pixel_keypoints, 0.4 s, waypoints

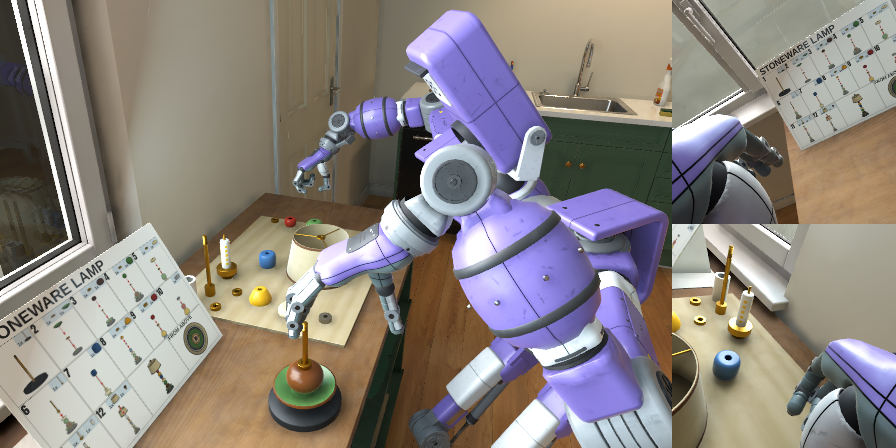R -69 -89 1446, 4 97 23, -96 10 -26, 19, tips 17 23 106, 17 71 108, 6 44 74, -10 40 66. L 14 117 585, -3 90 44, 100 7 -7, 96, tips 15 12 123, 21 -106 124, 4 -106 125, -13 -107 122. Base. Camera 722, 3 -90 -44

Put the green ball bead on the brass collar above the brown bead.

R476412550481468548472469551t500500500i500501500m500500500r500500500 L515511501558649502463638499 B500500500
